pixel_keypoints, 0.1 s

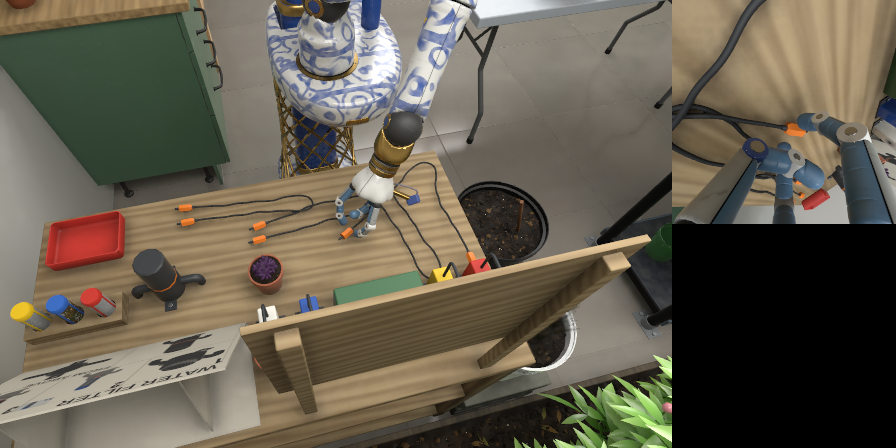R 43 0 936, -34 74 58, -63 29 -72, 36, tips 0 28 102, 21 12 146, -21 12 147. Base. Camera 818, 0 -52 -85

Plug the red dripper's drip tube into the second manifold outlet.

R537438509525495508510506509t500500500i500500499m500500500
